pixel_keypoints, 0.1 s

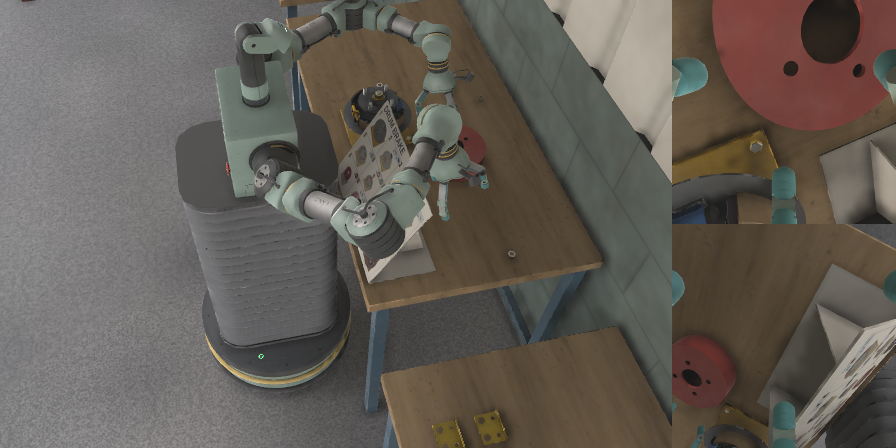R 283 -77 1559, 28 56 78, -96 25 16, 125, tips 0 -71 146, 61 35 146, -61 35 147. L 322 -334 2006, 15 80 58, 44 48 -76, 104, tips 0 65 146, 49 -30 147, -49 -29 146. Base. Camera 1518, 0 -61 -80

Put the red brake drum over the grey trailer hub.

R610379524648396529594443523t500500500i500500500m500500500 L604270514617333490600326505t500495500i502499500m498499500 B500500500
